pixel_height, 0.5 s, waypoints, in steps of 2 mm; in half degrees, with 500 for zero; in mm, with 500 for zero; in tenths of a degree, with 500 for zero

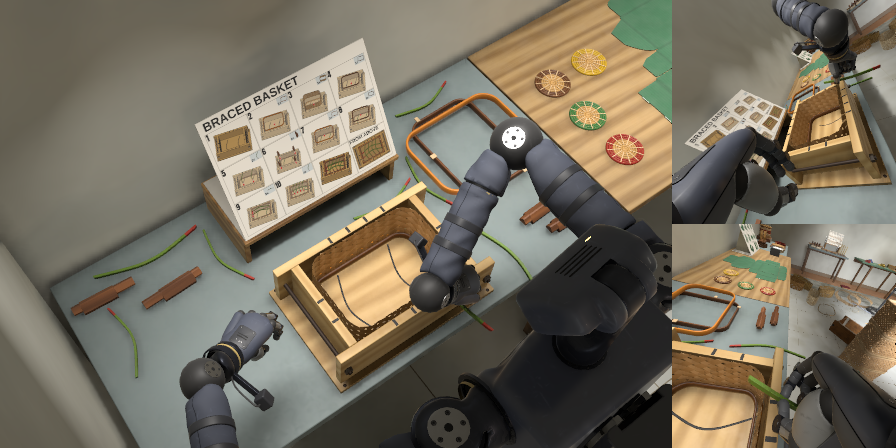R 233 1478 749, -15 93 32, 94 4 33, 0, tips 18 37 106, 19 52 108, 6 44 63, -10 42 56, -21 38 54. L -127 1385 579, 14 95 27, -47 31 -83, 14, tips 15 -32 125, 24 -61 125, 6 -61 125, -10 -40 66, -22 -39 60. Base. Camera 2410, 0 86 52, 100 0 0

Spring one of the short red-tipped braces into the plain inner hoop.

R446281465500500500501t502517489i503484489m500500500r500500499l501500500 L266339512500500500501t500501500i500499500m500500500r500500500l500500500 B610500500
